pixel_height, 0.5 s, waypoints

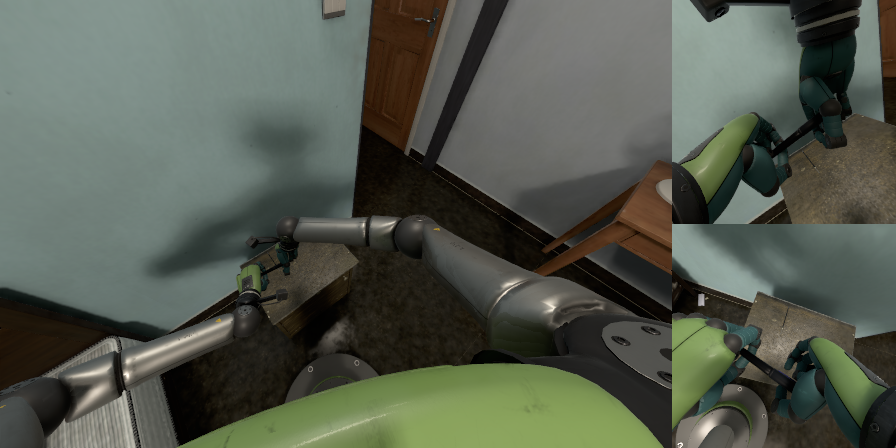R -176 723 325, 3 85 -52, -39 49 78, 13, tips 17 27 107, 18 67 108, 7 44 74, -10 41 63, -22 39 59. L -240 721 313, 8 89 45, 42 38 -82, 0, tips 17 -41 105, 20 -49 107, 7 -45 64, -10 -43 57, -22 -41 52. Camera 949, 0 81 59, 100 0 0

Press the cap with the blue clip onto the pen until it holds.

R284270226500500500499t500501500i500500500m500500500r500499502l500501501 L265273228t503484490i503514489m500500499r499499499l500499499
